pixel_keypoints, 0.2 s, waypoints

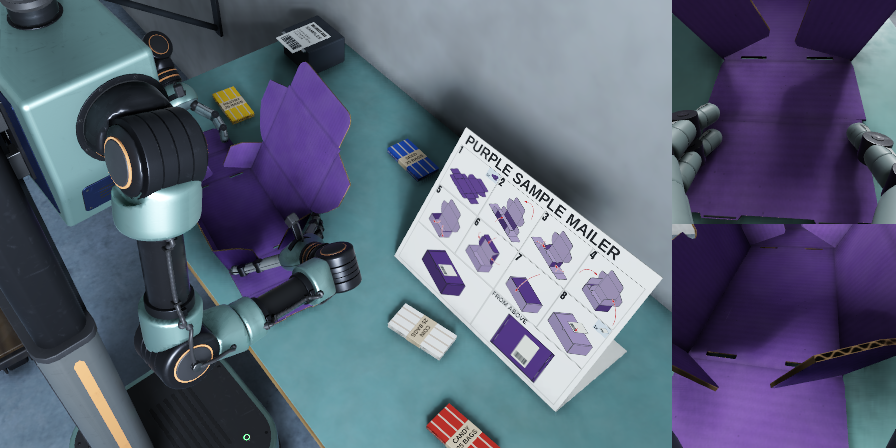R -121 36 1431, -53 -16 83, 77 -49 40, 126, tips 0 -102 126, 12 102 129, -12 100 130. L -308 -175 1620, 43 90 4, -87 42 -26, 104, tips 0 61 145, 12 -59 146, -12 -60 146. Base. Camera 1150, 0 -64 -77

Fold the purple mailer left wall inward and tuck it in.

R465545500406555500465501500t500500500i500501499m500502498 L340314503337403503389369504t500500500i500500500m500500500 B500500500
